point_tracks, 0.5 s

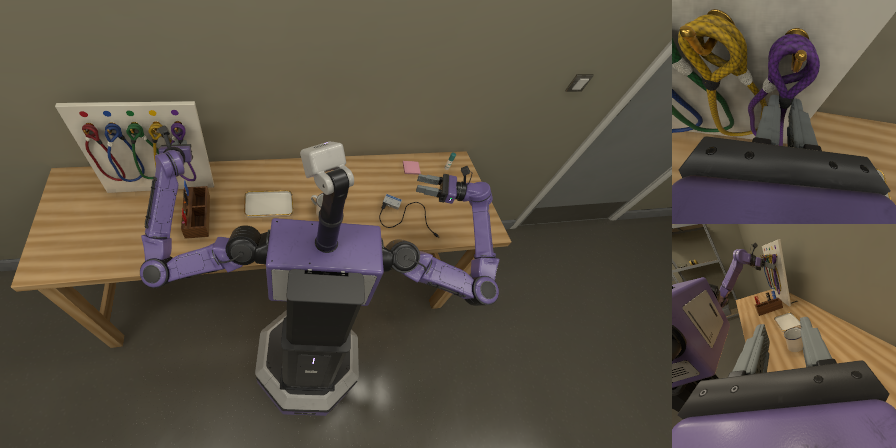R 301 -144 1340, -98 -20 8, 21 -79 58, 42. L -549 -280 1334, -19 -47 86, 98 -7 18, 15. Base. Camera 1283, 11 -57 -82
0: (453.4, 189.1, 1.330)
1: (418.9, 188.9, 1.322)
2: (420.3, 176.3, 1.358)
10: (174.1, 154.8, 1.231)
11: (185.4, 143.9, 1.337)
12: (174.9, 144.2, 1.331)
base: (0.000, 0.000, 0.000)

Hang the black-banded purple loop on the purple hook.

0: (453.3, 189.0, 1.330)
1: (418.9, 188.8, 1.322)
2: (420.3, 176.2, 1.358)
10: (174.2, 155.0, 1.232)
11: (187.1, 144.0, 1.339)
12: (173.4, 144.4, 1.331)
